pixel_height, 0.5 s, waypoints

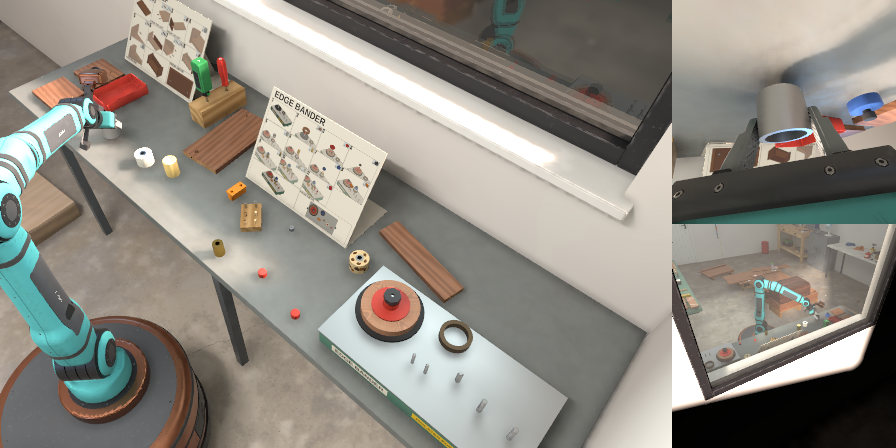R -726 1121 1329, -2 76 65, -100 0 -2, 56. Base. Camera 1175, 1 77 63, 100 -2 0

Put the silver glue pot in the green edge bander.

R143134123500528499490
